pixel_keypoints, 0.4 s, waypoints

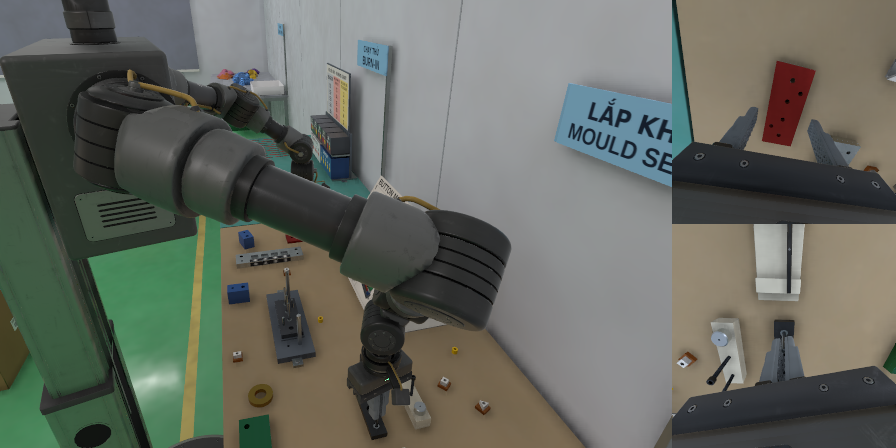R 78 352 774, 0 89 46, -87 23 -44, 5. L -112 7 1455, 0 89 47, 25 45 -86, 70. Base. Camera 728, 0 -89 -46

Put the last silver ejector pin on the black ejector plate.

R543702495544768494537774497 L467455500470510500466493500 B500500500
